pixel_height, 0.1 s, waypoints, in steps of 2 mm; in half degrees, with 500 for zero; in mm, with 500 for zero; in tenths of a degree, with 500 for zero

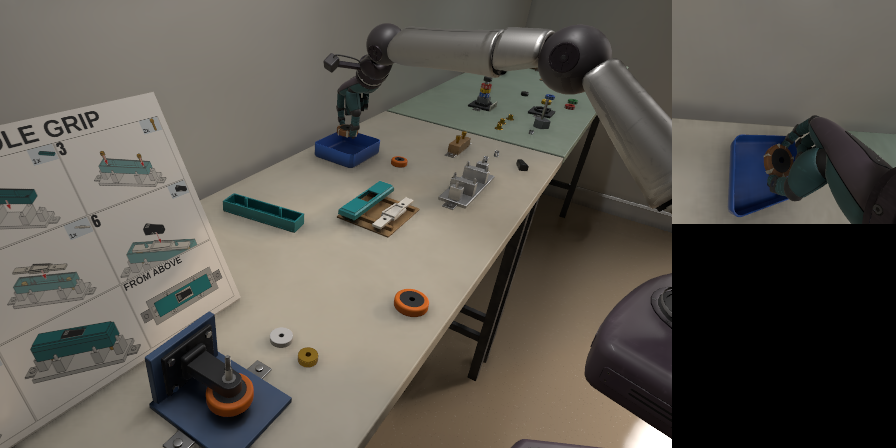R 53 394 1086, 0 100 0, -38 0 93, 29, tips 16 16 124, 16 75 125, 6 45 62, -10 43 56, -22 42 51. Base. Camera 1263, 3 52 85, 100 -7 0

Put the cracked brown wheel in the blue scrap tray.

R348139419500500500485t501515497i501485498m500500500r500500500l500500500 B500500500
